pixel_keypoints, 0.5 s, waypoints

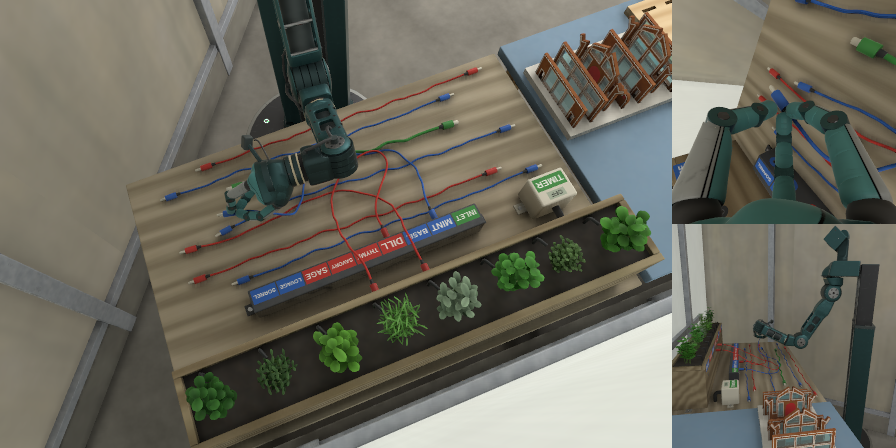R -197 -30 1031, -66 44 61, 71 9 70, 6, tips 0 -18 152, 10 6 153, -4 2 153. Base. Camera 1057, -4 -36 -93

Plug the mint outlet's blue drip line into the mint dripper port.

R493408495462479482467476480t500500500i489494494m511494493 B500500500
